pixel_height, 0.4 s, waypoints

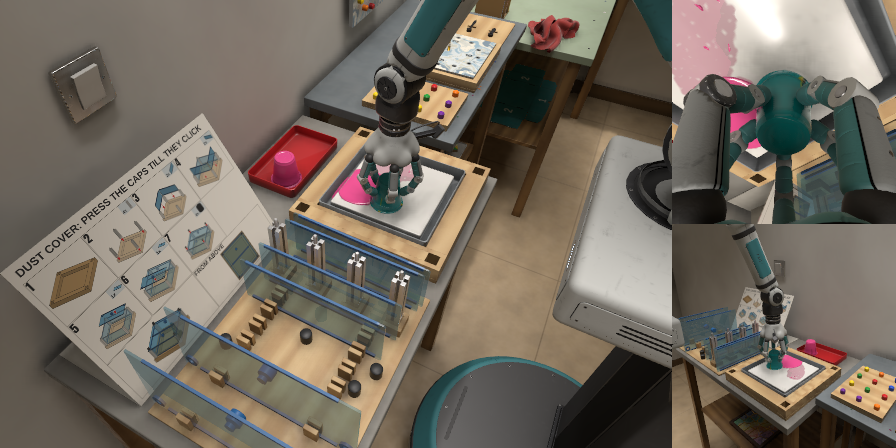R 109 700 755, 0 100 0, -55 0 -83, 47, tips 0 -33 146, 31 -10 147, 18 25 146, -18 24 146, -29 -9 147. Base. Camera 777, 0 73 68, 100 0 0

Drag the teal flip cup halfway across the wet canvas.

R410170077500500500485t500507497i487505495m494491496r507490496l513504495 B500500500
